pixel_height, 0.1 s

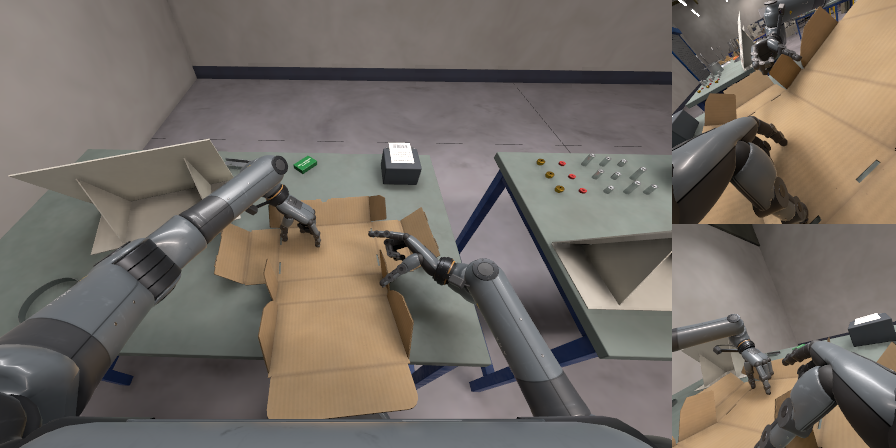R 106 568 344, -91 41 -1, -13 -25 96, 75, tips 18 -17 120, 29 105 124, 6 44 75, -13 40 66. L -100 643 449, -4 98 -20, -100 -2 9, 55, tips 16 2 123, 28 -95 125, 6 -44 75, -13 -40 67. Base. Head 0 52. Camera 659, 0 79 62, 100 0 0

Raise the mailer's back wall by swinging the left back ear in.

R377250094500499503483t496509503i500500500m500500500r500500500 L301241005499501501497t500497500i500500500m500500500r500500499 B500500500
